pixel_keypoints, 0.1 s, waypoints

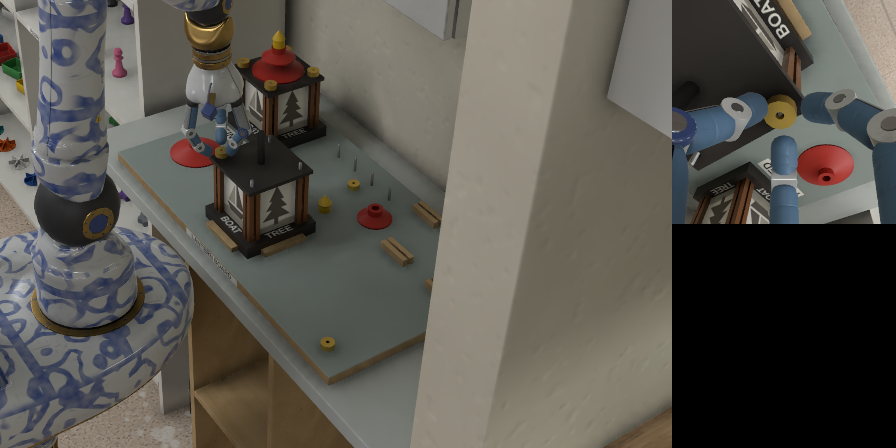R -184 -127 1775, 1 79 61, -87 -30 40, 25, tips 0 -20 146, 18 11 147, -18 10 146. Base. Camera 1173, 5 -78 -62

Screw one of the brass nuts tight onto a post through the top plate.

R379284501397377510371387491t500501500i500500500m500500500 B500500500
